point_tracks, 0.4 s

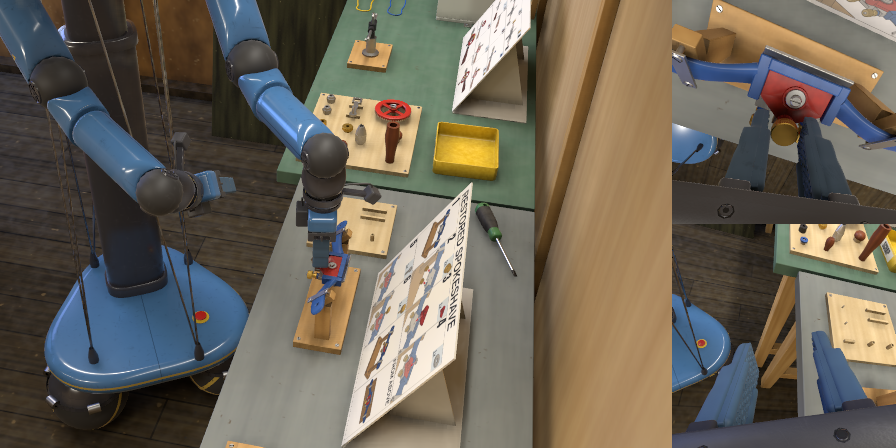R -224 -65 1544, 27 -6 96, 93 -24 -28, 46. L -28 56 1505, -4 76 65, 1 65 -76, 26. Base. Camera 1157, 4 -76 -65
0: (187.1, 190.0, 1.429)
1: (200.2, 192.8, 1.553)
2: (231.2, 183.9, 1.535)
10: (321.8, 202.7, 1.427)
11: (319.4, 262.0, 1.487)
12: (319.6, 245.1, 1.522)
base: (0.000, 0.000, 0.000)

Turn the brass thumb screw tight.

0: (187.1, 189.9, 1.429)
1: (200.3, 192.8, 1.554)
2: (231.2, 183.8, 1.535)
10: (322.0, 202.5, 1.427)
11: (329.8, 258.5, 1.495)
12: (309.5, 248.2, 1.514)
